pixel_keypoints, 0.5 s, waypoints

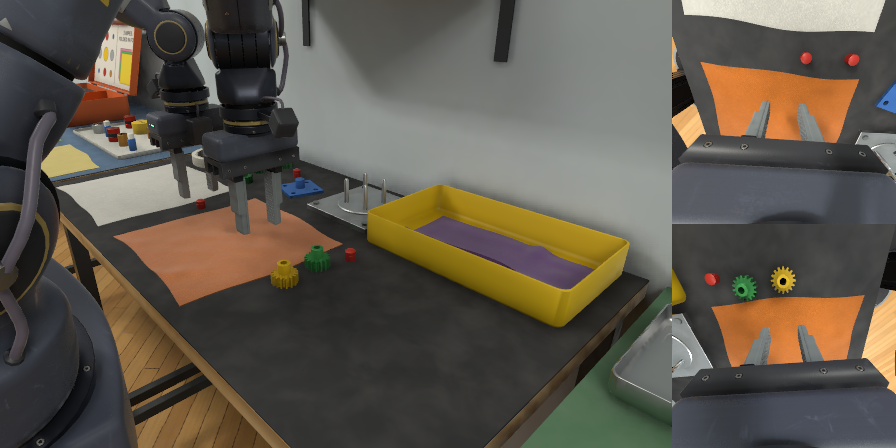R -103 -7 640, 1 91 41, -77 27 -58, 37. L -219 -60 767, 2 91 41, 76 -28 59, 37. Base. Camera 1144, -1 -91 -41

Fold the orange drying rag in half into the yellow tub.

R414420540439535535403553537 L355380533380480530348494531 B500500500
